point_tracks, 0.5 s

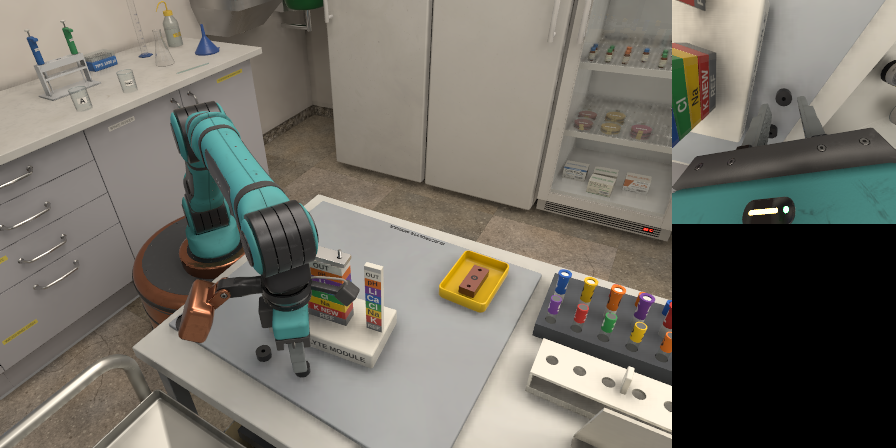R -57 199 744, 7 81 58, 9 57 -81, 38. Camera 649, -7 -81 -58
0: (288.4, 295.4, 0.675)
1: (297.5, 337.1, 0.768)
2: (298.6, 366.6, 0.721)

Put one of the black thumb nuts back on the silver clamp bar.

0: (291.4, 304.2, 0.685)
1: (300.4, 344.3, 0.778)
2: (300.9, 373.8, 0.731)
